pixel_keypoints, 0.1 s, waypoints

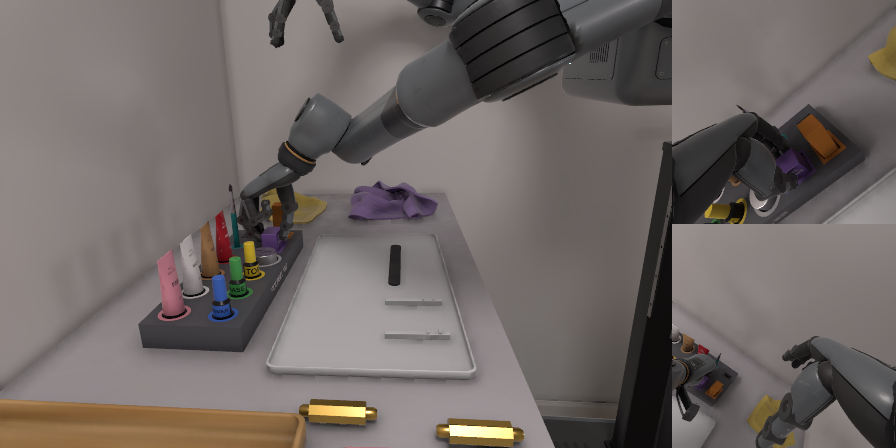R -54 -348 861, 4 95 31, -99 0 14, 96, tips 17 -13 122, 29 106 123, 6 107 125, -18 107 121. L -116 14 827, 4 95 31, 98 2 -18, 24, tips 16 -26 124, 25 -67 125, 6 -66 125, -14 -43 57. Camera 1108, -4 -95 -31

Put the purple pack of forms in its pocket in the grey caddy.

R466126500 L429414501449513500422512501t500502500i500498500m500498500r500501501
